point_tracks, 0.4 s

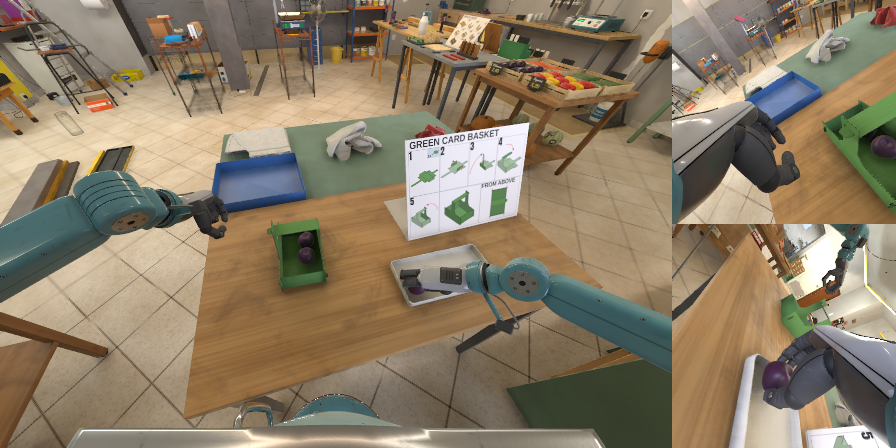R 205 155 569, -14 37 92, -96 -26 -4, 41, tips 15 17 125, 21 72 125, 4 73 125. L -259 7 525, 27 60 75, 21 73 -65, 7, tips 17 -31 107, 18 -63 108, 6 -44 75. Base. Head 0 48. Camera 1389, 0 -67 -74
0: (443.7, 277.2, 0.458)
1: (427.3, 287.1, 0.570)
2: (404.5, 281.2, 0.567)
3: (0.015, 0.017, 0.125)
4: (0.021, 0.072, 0.125)
5: (0.004, 0.073, 0.125)
10: (185.2, 189.5, 0.435)
11: (224.0, 230.2, 0.517)
12: (225.3, 221.8, 0.534)
13: (0.017, -0.031, 0.107)
14: (0.018, -0.063, 0.108)
15: (0.006, -0.044, 0.075)
base: (0.000, 0.000, 0.000)
head: (0.001, 0.839)

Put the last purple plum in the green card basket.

0: (429.9, 260.1, 0.428)
1: (413.4, 276.3, 0.536)
2: (395.2, 272.0, 0.535)
3: (0.015, 0.028, 0.123)
4: (0.021, 0.066, 0.124)
5: (0.004, 0.069, 0.125)
10: (185.2, 189.6, 0.435)
11: (224.1, 230.2, 0.517)
12: (225.3, 221.9, 0.534)
14: (0.017, -0.062, 0.108)
15: (0.005, -0.044, 0.074)
head: (0.001, 0.837)
